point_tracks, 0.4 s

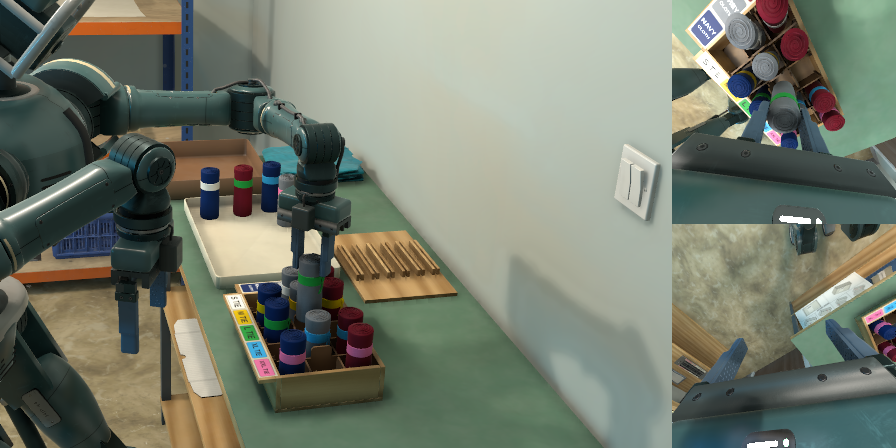R -239 119 1292, -6 91 40, 12 -39 91, 110. L -40 66 1689, -6 92 40, 87 24 -43, 41. Base. Camera 921, 6 -91 -40
0: (142.3, 231.1, 1.244)
1: (127.8, 344.3, 1.233)
2: (158.2, 294.8, 1.352)
10: (314.1, 195.1, 1.641)
11: (326.6, 268.0, 1.675)
12: (294.7, 258.4, 1.702)
base: (0.000, 0.000, 0.000)

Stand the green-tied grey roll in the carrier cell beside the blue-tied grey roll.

0: (142.3, 231.0, 1.244)
1: (127.8, 344.3, 1.233)
2: (158.2, 294.8, 1.351)
10: (313.9, 200.6, 1.646)
11: (323.9, 272.4, 1.682)
12: (296.9, 264.2, 1.705)
